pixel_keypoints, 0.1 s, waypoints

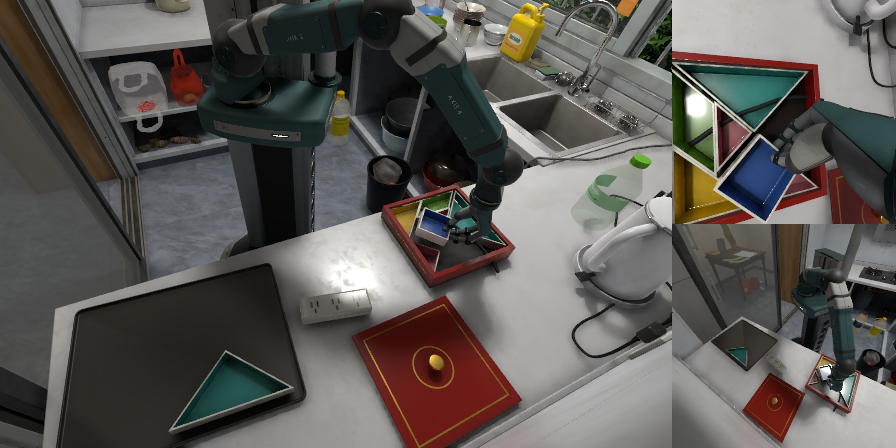R 291 18 873, -60 33 72, 71 64 30, 4, tips 15 37 124, 21 55 125, 4 56 125. Base. Camera 1494, 5 -65 -76

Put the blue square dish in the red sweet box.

R653490514608512514612518511t500503499i501497499m500499499 B501500501
